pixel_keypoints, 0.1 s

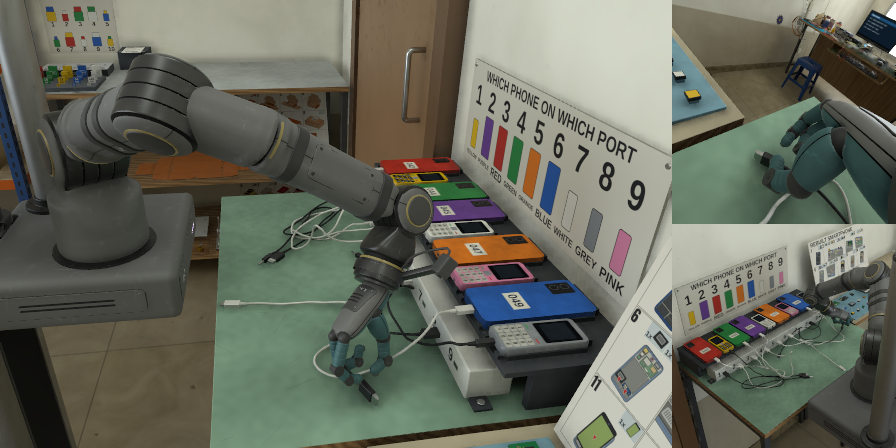R 36 190 663, 18 97 14, -83 22 -51, 7, tips 15 25 91, 15 52 92, 5 37 62. Base. Camera 502, 1 -89 -46

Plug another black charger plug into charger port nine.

R512599507535732507522743510t500502499i501496498m499500500 B500500500
